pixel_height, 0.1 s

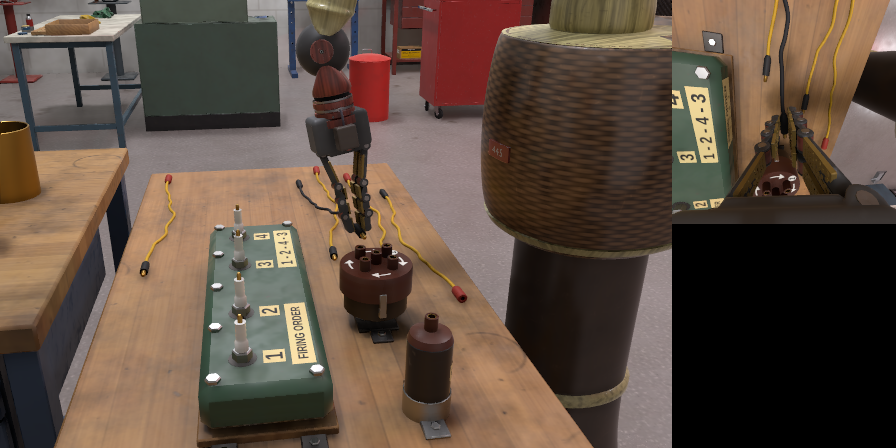R 32 412 996, 19 98 -6, 94 -16 31, 12. Base. Camera 512, 0 39 92, 100 0 0

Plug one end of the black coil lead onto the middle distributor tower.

R380207123524485485488 B500500500
